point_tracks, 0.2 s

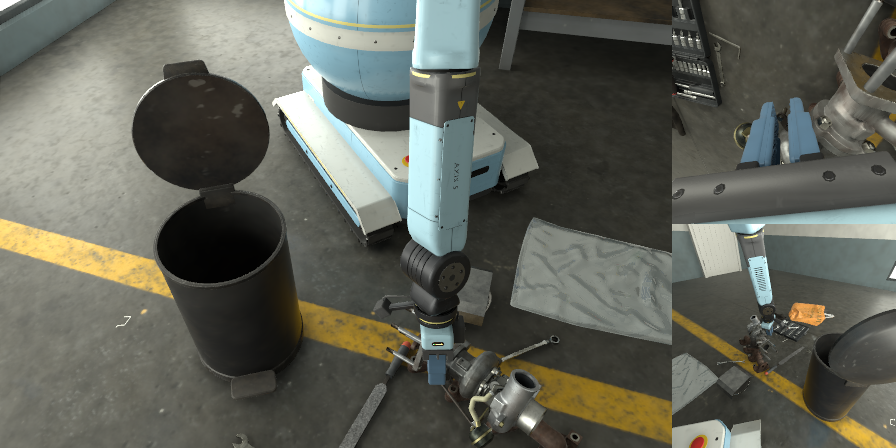R 176 260 902, 10 88 47, 10 -48 87, 15. Camera 1038, -5 -70 -72
0: (434.6, 317.2, 0.845)
1: (436.2, 378.7, 0.887)
2: (434.8, 364.3, 0.917)

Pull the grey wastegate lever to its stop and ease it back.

0: (432.8, 317.0, 0.872)
1: (434.5, 370.2, 0.927)
2: (432.9, 361.7, 0.944)
